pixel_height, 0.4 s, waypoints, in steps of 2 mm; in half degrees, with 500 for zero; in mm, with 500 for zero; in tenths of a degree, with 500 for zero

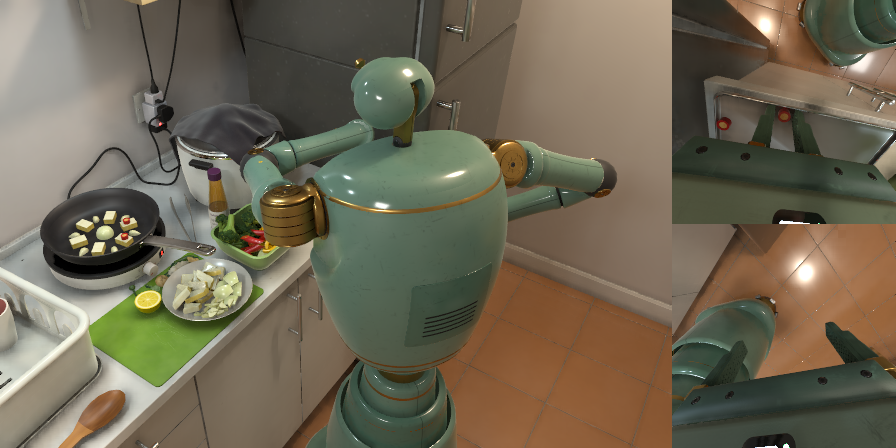R 391 1158 1252, 0 100 0, 91 0 41, 110. L 72 989 1375, 0 100 -1, -56 0 -83, 25. Base. Camera 1869, 1 61 79, 100 -1 0

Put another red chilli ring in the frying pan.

R469276356 L355200439500500500487 B500500500
